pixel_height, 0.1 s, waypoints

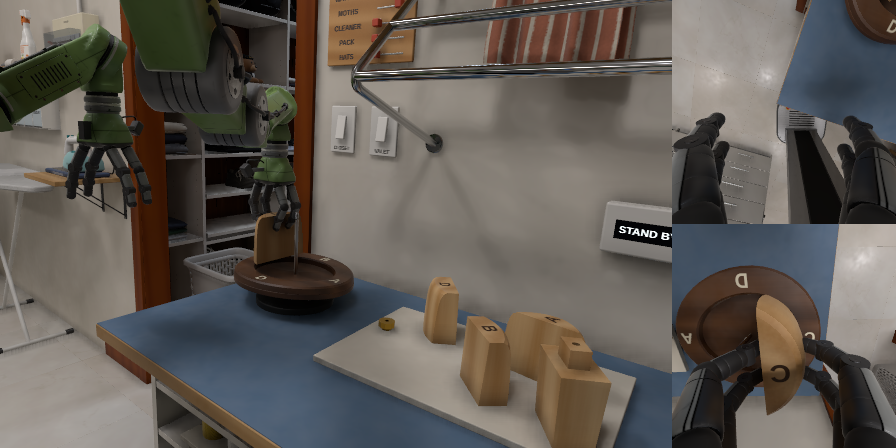R -133 233 1066, 0 100 0, -77 0 64, 34, tips 18 -26 146, 18 24 146, -18 26 146, -18 -26 146. L -418 153 881, 0 100 0, 92 0 -39, 126, tips 18 74 147, 18 -74 147, -18 -74 147, -18 74 147. Base. Camera 403, 1 21 98, 100 -4 0

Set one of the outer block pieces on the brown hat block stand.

R274223166501500500485t500531486i500459478m500459479r500543478 L107194250 B501500501
